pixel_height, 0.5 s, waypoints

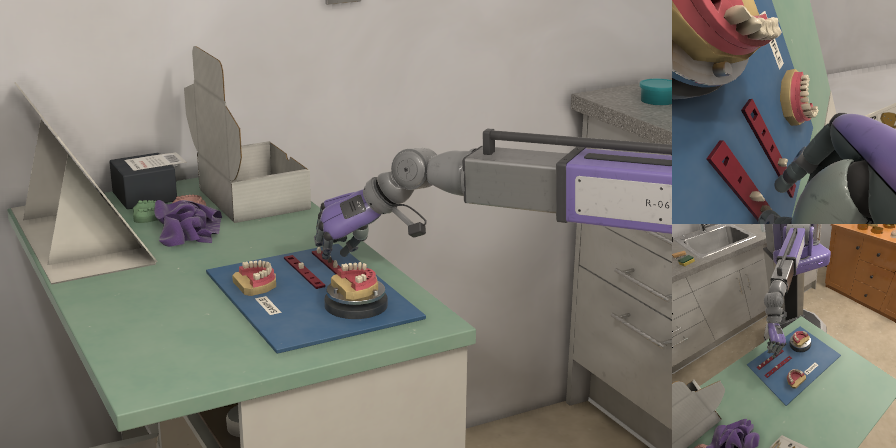R -19 771 1812, -18 82 54, -95 0 -32, 5, tips 15 31 122, 16 64 123, 6 37 87, -8 32 78, -18 32 71. Base. Camera 812, -1 37 93, 100 2 0

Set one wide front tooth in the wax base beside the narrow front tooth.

R335258028500500500501t500499500i500500500m500500500r500500500l500500500 B500500500
